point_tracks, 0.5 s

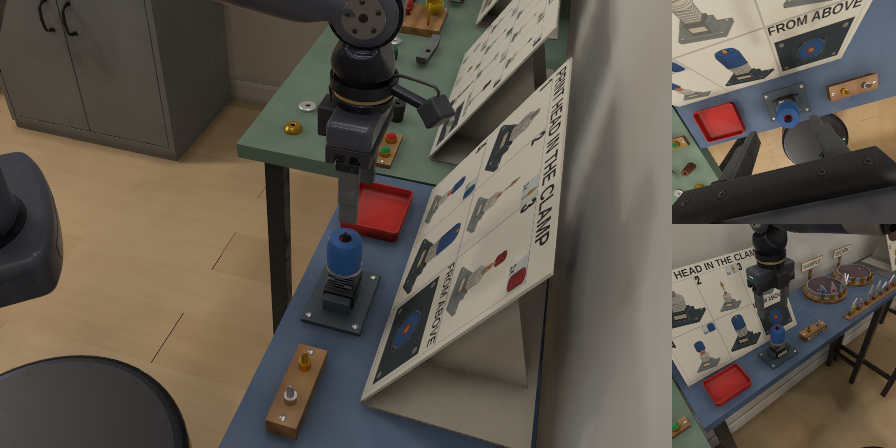R 25 -37 741, -2 76 65, -29 62 -73, 68. Camera 638, 3 -76 -65
0: (362.0, 99.4, 0.663)
1: (366.4, 170.1, 0.773)
2: (346.1, 214.2, 0.709)

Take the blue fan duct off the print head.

0: (352.6, 130.8, 0.685)
1: (358.2, 195.1, 0.795)
2: (337.8, 240.1, 0.731)
